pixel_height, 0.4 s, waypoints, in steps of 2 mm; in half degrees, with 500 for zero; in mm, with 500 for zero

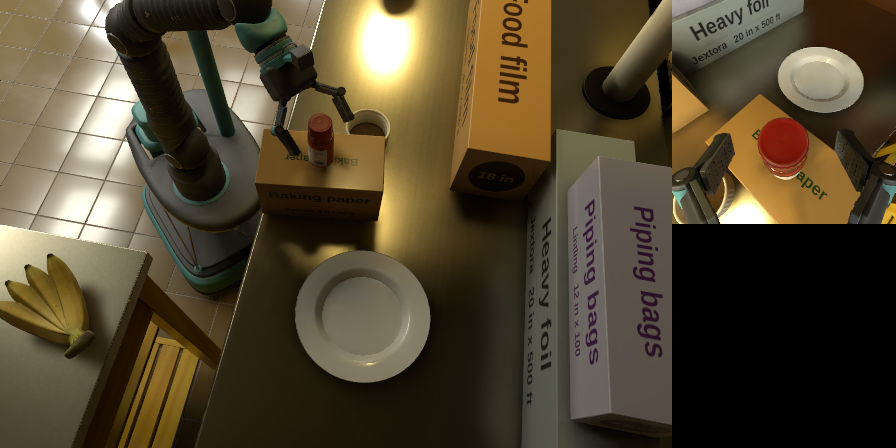R -13 653 468, 50 60 -62, -78 0 -63, 96. Camera 1760, 1 90 43, 100 -1 0

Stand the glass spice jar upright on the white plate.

R323137553500500500460
